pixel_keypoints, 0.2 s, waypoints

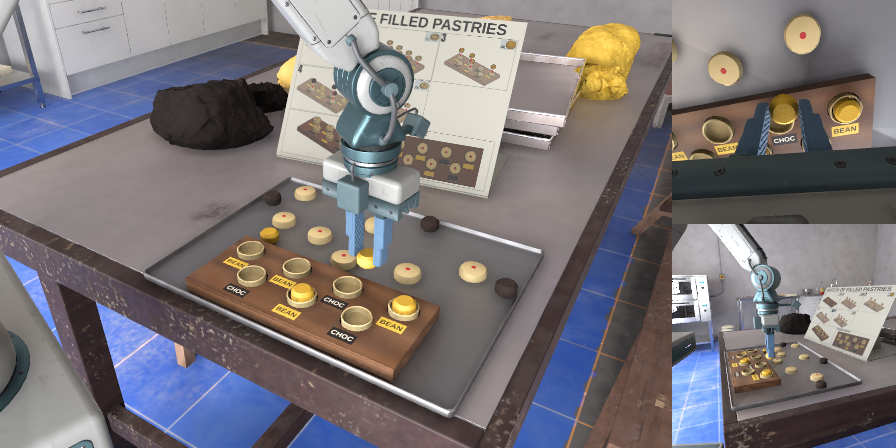R 41 33 729, 1 85 52, 78 32 -53, 28. Base. Camera 477, 0 -85 -52

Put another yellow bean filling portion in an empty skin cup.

R462403530454519525478536529 B500500500
